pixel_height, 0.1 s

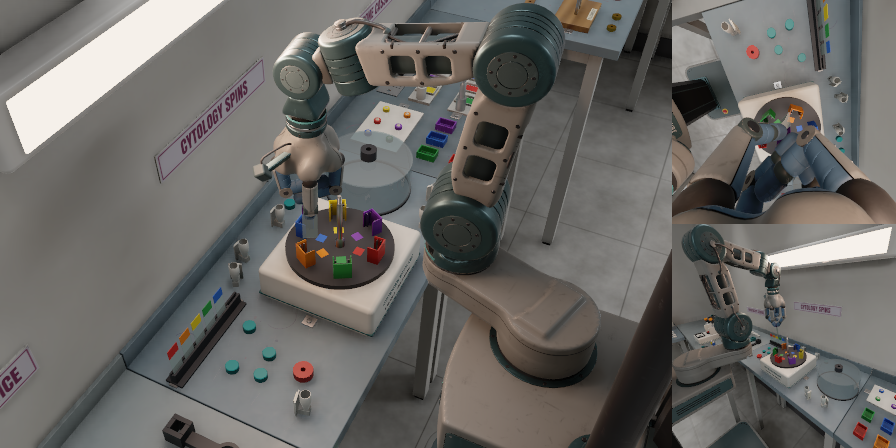R -51 807 875, -1 100 0, -9 0 100, 0, tips 0 -8 156, -23 0 97, 0 8 155, 15 0 128. Base. Camera 1055, -1 69 72, 100 1 0

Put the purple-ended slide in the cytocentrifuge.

R340191252500547498500t500504498i499500501m500492495r503500497 B500500500
